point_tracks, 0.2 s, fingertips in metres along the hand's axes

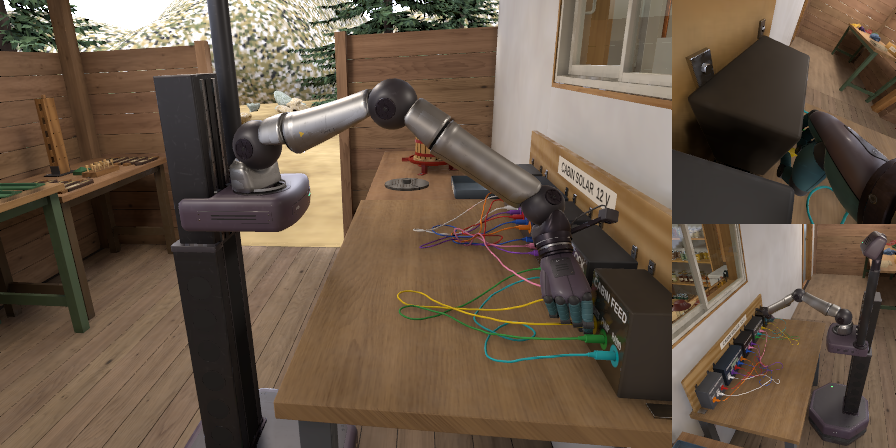R 443 187 842, 31 92 23, -27 32 -91, 0, tips 14 37 105, 18 59 108, 7 44 63, -10 43 56, -22 42 51. Base. Camera 1309, -5 -95 -32
0: (570.5, 267.2, 0.814)
1: (582.9, 325.1, 0.851)
2: (585.2, 330.9, 0.832)
3 thumb: (0.014, 0.037, 0.105)
4 index: (0.018, 0.059, 0.108)
5 middle: (0.007, 0.044, 0.063)
6 ring: (-0.010, 0.043, 0.056)
7 little: (-0.022, 0.042, 0.051)
base: (0.000, 0.000, 0.000)

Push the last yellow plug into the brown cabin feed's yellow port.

0: (570.2, 267.5, 0.814)
1: (582.8, 325.0, 0.851)
2: (585.4, 331.0, 0.832)
3 thumb: (0.014, 0.036, 0.105)
4 index: (0.018, 0.058, 0.108)
5 middle: (0.007, 0.045, 0.063)
6 ring: (-0.011, 0.042, 0.056)
base: (0.000, 0.000, 0.001)
